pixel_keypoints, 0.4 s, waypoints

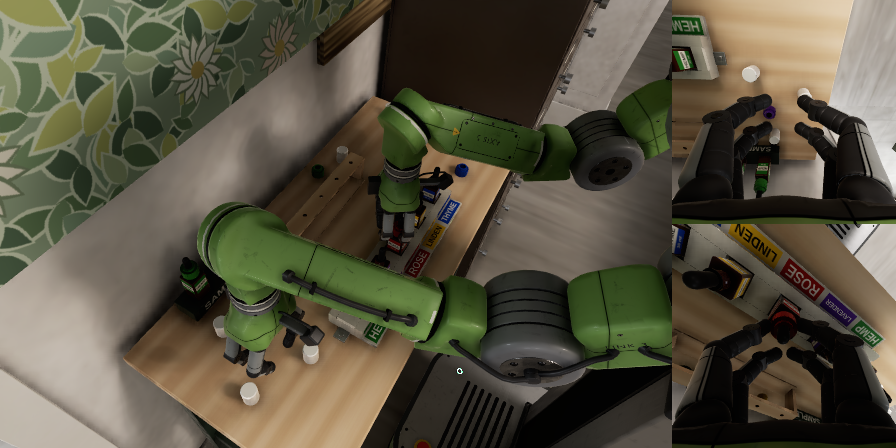R 105 7 860, -1 63 78, 8 78 -62, 24, tips 18 -20 147, 18 20 147, -18 10 144, -18 -10 144. L -97 177 655, -2 62 78, -53 66 -54, 28, tips 18 22 147, 18 -22 147, -18 -22 147, -18 22 147. Base. Camera 763, 2 -62 -78

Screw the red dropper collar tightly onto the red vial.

R565430512561490502551501519t500509497i500485495m500498499r500502499 L423621500423699502441663498t500500500i500500500m500500500r500500500
